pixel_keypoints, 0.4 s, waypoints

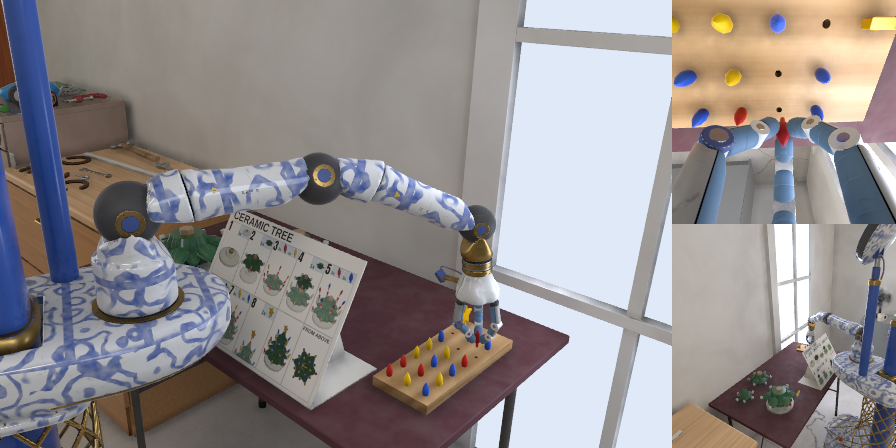R 298 233 1315, 9 93 36, 96 -18 22, 9, tips 0 -14 146, 10 6 146, -10 6 146. Base. Camera 1514, 1 -93 -37

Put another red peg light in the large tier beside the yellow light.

R619543536615619537623616536t500508496i490494494m511495494 B500500500
